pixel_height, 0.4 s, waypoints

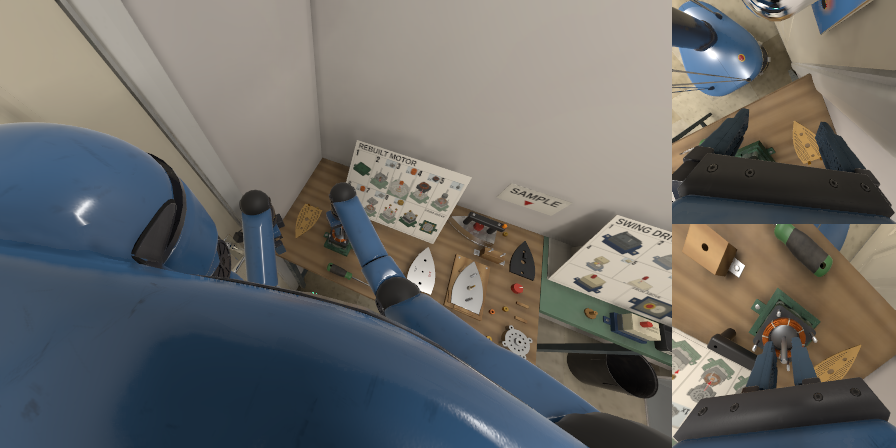R 19 792 383, 0 100 0, -93 0 -38, 24. L -208 746 326, 0 100 0, -47 0 88, 94. Base. Camera 903, 0 89 46, 100 0 0

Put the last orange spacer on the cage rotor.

R349224181500514499512 L275237156500498500500 B500500500
